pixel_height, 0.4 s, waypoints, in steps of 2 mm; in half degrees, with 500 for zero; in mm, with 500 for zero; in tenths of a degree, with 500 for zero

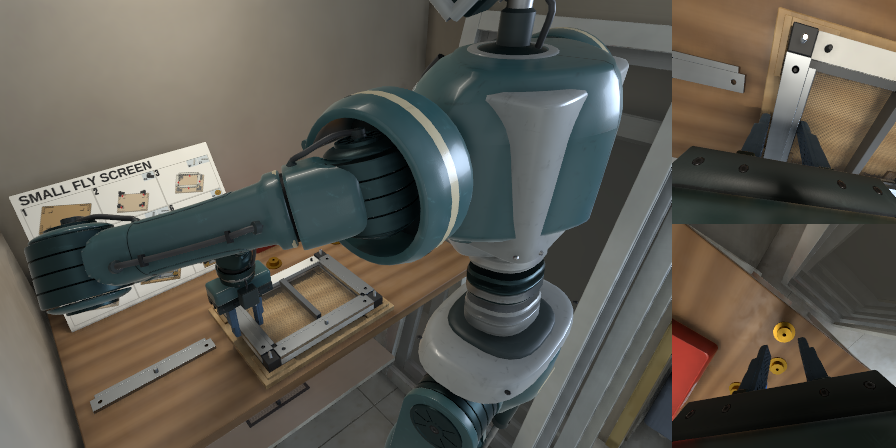R 114 588 1050, 0 100 0, 100 0 -3, 39. L -199 616 604, 0 100 0, 79 1 61, 39. Base. Camera 1479, -2 54 84, 100 4 0

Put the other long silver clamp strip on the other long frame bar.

R384194446 L233314448500476500500
